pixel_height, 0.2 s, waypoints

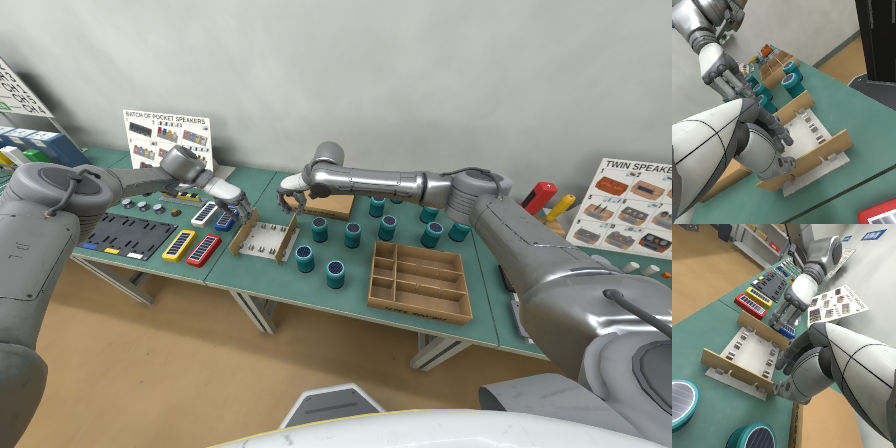R -138 513 523, -6 100 2, -95 -6 31, 17, tips 16 34 134, 25 67 135, 7 67 136, -11 43 71. L -327 557 527, 9 100 -2, -97 9 21, 17, tips 16 -34 134, 26 -67 136, 7 -67 136, -11 -43 72. Base. Camera 658, 0 74 67, 100 0 0

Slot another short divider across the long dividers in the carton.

R284220118500499501499t500500500i500500501m500500500r500500500 L239218094500500501501t500500500i500501500m500500500r500500500 B500500500
